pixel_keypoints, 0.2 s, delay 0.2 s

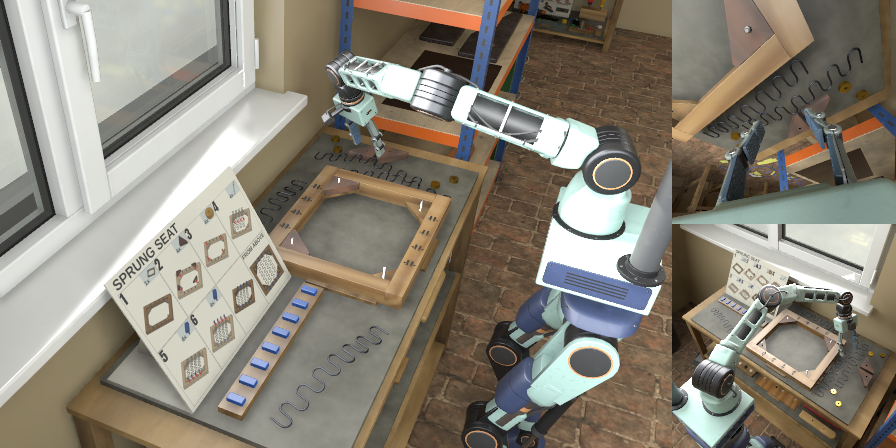R 87 -221 1863, 25 55 80, -71 -46 54, 72. Base. Camera 1070, 5 -80 -60

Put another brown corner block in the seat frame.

R521335500 B503433500
